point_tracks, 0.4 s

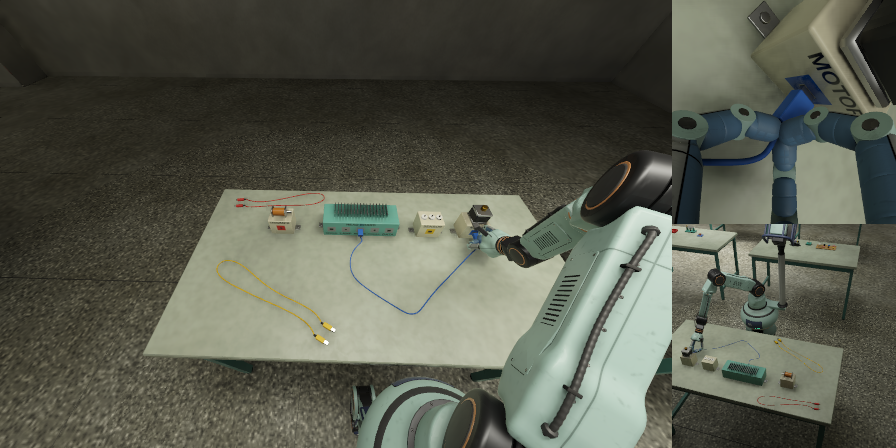R 535 61 842, 8 -4 100, 94 -34 -9, 1, tips 0 -11 133, 5 2 130, -8 5 133. Base. Camera 735, 0 -63 -78
0: (497.6, 243.2, 0.722)
1: (474.5, 240.0, 0.843)
2: (480.0, 238.2, 0.841)
3: (0.000, -0.011, 0.133)
4: (0.005, 0.002, 0.130)
5: (-0.008, 0.005, 0.133)
base: (0.000, 0.000, 0.000)

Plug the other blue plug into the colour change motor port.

0: (496.9, 241.0, 0.728)
1: (474.0, 237.8, 0.849)
2: (479.2, 236.0, 0.847)
3: (0.000, -0.003, 0.128)
4: (-0.002, -0.001, 0.126)
5: (0.003, -0.002, 0.125)
